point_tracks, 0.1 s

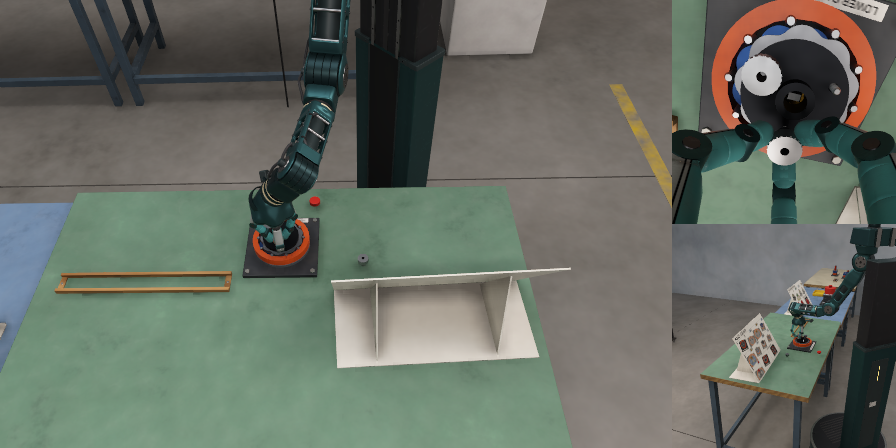R -134 35 1251, 4 64 77, 96 19 -20, 19, tips 0 -18 152, 15 9 152, -15 9 152. Base. Camera 1859, -4 -64 -77
0: (270.4, 203.6, 1.158)
1: (269.2, 236.3, 1.255)
2: (285.0, 239.6, 1.247)
3: (0.000, -0.018, 0.152)
4: (0.015, 0.009, 0.152)
5: (-0.015, 0.009, 0.152)
base: (0.000, 0.000, 0.000)

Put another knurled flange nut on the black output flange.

0: (270.6, 204.4, 1.160)
1: (272.3, 237.7, 1.255)
2: (282.1, 239.8, 1.250)
3: (0.000, -0.011, 0.148)
4: (0.006, 0.001, 0.147)
5: (-0.007, 0.004, 0.148)
